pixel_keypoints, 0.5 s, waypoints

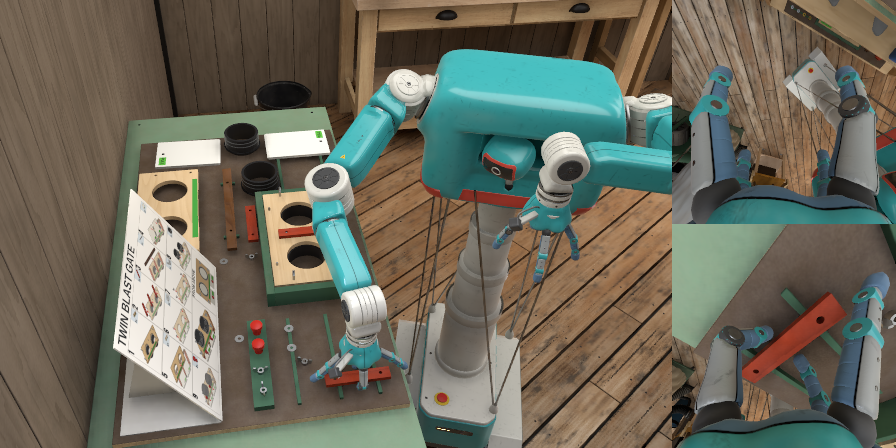R 45 309 1313, -3 74 67, -17 -66 73, 37, tips 0 -25 123, 91 0 113, 0 25 123, -96 0 108. L 381 48 1222, -2 75 67, -98 -14 13, 126, tips 0 73 123, 73 0 123, 0 -73 123, -73 0 123. Base. Camera 1135, 2 -75 -67

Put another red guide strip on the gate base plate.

R524669500523737503519709497t500507500i505500496m500494500r500500500 L713464500 B500500500
